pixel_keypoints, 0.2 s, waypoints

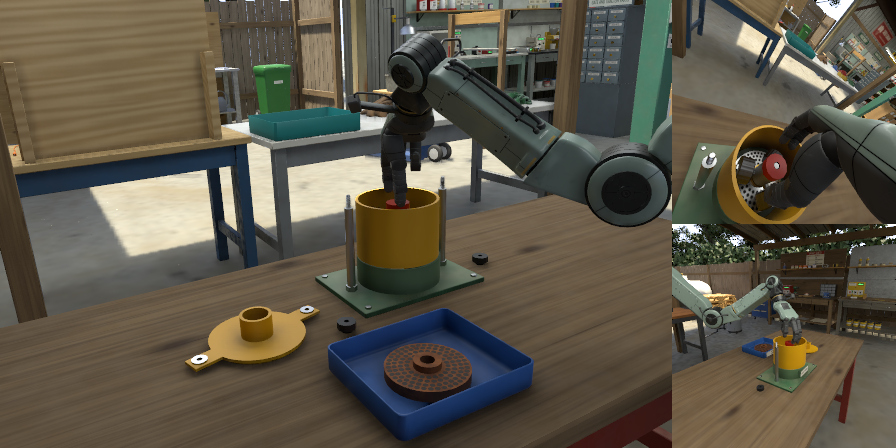R 113 -64 1032, 4 95 32, 0 -32 95, 73, tips 19 10 149, 31 102 150, 8 103 150, -14 48 79. Camera 459, -4 -95 -32

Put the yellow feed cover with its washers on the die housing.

R556336490560445487554425493t501498500i500502500m500502500r500500501
